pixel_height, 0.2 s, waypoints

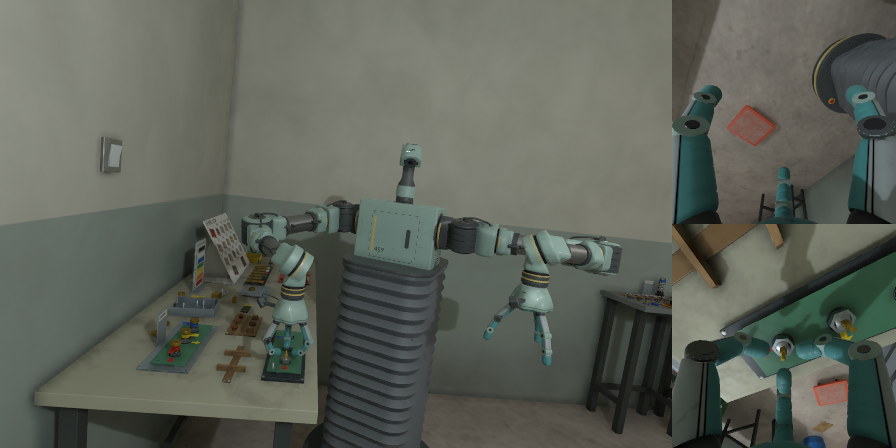R -78 447 920, 0 100 1, 80 0 60, 33, tips 0 -26 132, 20 12 132, -21 12 132. L 503 338 881, 0 100 0, -93 0 37, 142, tips 0 82 147, 71 -41 147, -71 -41 147. Base. Camera 488, 1 11 99, 99 -11 0

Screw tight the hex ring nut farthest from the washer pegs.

R285358023500500500501t500501501i501501501m499501501 L522342150 B500500500
